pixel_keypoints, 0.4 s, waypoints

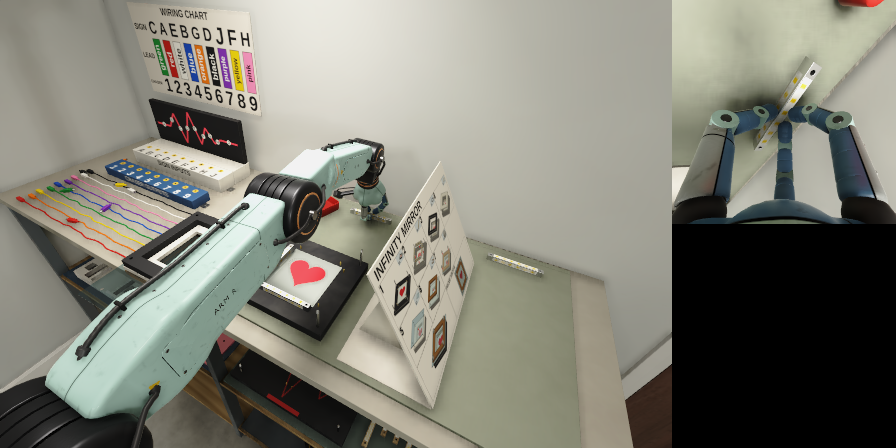R 110 -37 998, 14 54 83, 41 -80 45, 13, tips 0 -17 145, 12 8 143, -10 8 143. Base. Camera 1445, 3 -79 -61

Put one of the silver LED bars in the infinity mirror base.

R530447492531488493533481488t500505498i497497499m502497499 B500500500
